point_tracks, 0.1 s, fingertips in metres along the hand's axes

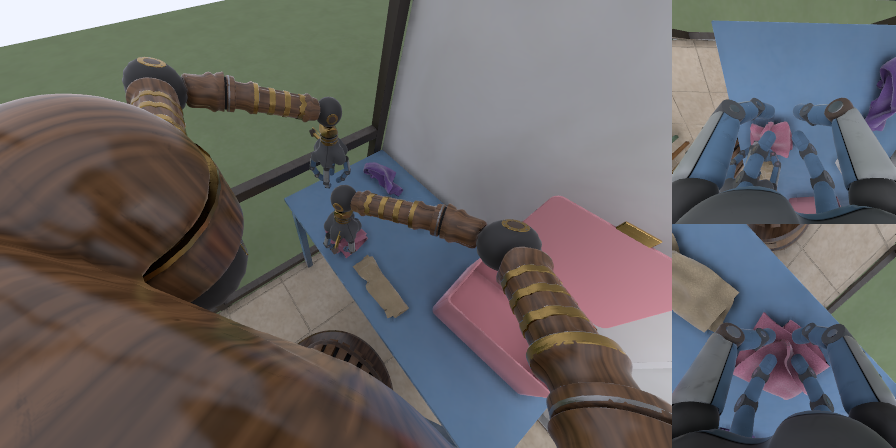R 23 72 958, 0 53 85, -51 -73 45, 40, tips 0 -30 179, 30 0 179, 0 29 179, -30 0 179. L -23 -184 955, 0 53 85, 17 -84 52, 44, tips 0 31 179, 32 0 179, 0 -32 179, -32 0 179. Base. Head 35 58. Camera 1684, 0 -53 -85
0: (341.6, 225.6, 0.855)
1: (344.9, 246.9, 0.944)
2: (337.0, 235.4, 0.971)
3 thumb: (0.000, -0.030, 0.179)
4 index: (0.030, 0.000, 0.179)
5 middle: (0.000, 0.029, 0.179)
6 ring: (-0.030, 0.000, 0.179)
10: (328.6, 153.3, 0.853)
11: (330.7, 170.9, 0.971)
12: (327.7, 182.7, 0.938)
13 thumb: (0.000, 0.031, 0.179)
14 index: (0.032, 0.000, 0.179)
15 middle: (0.000, -0.032, 0.179)
16 ring: (-0.032, 0.000, 0.179)
base: (0.000, 0.000, 0.000)
head: (0.612, 1.012)

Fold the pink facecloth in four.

0: (341.6, 225.6, 0.855)
1: (344.7, 246.6, 0.945)
2: (337.1, 235.7, 0.970)
3 thumb: (0.000, -0.027, 0.179)
4 index: (0.027, 0.000, 0.179)
5 middle: (0.000, 0.027, 0.179)
6 ring: (-0.027, 0.000, 0.179)
10: (328.6, 153.3, 0.853)
11: (330.7, 170.9, 0.972)
12: (327.7, 182.7, 0.938)
13 thumb: (0.000, 0.032, 0.179)
14 index: (0.031, 0.000, 0.180)
head: (0.611, 1.012)
